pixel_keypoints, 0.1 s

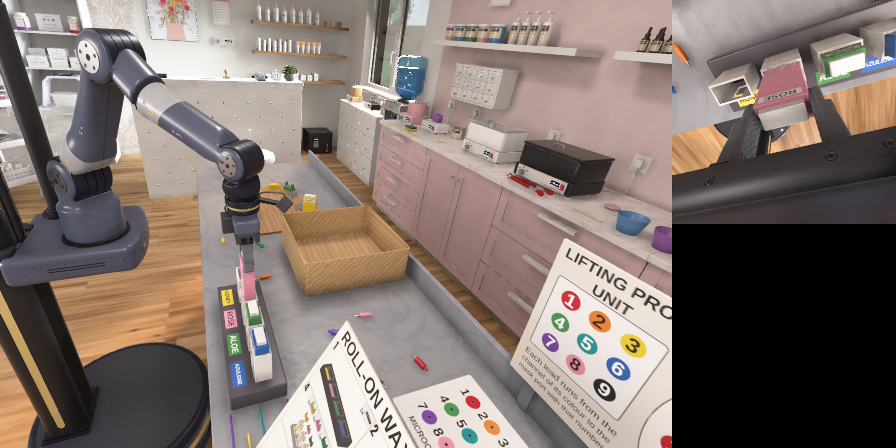R -196 77 769, -7 88 47, 34 46 -82, 49. Base. Camera 645, 7 -88 -47

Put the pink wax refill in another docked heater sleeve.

R407482504408543498412565510 B500500500
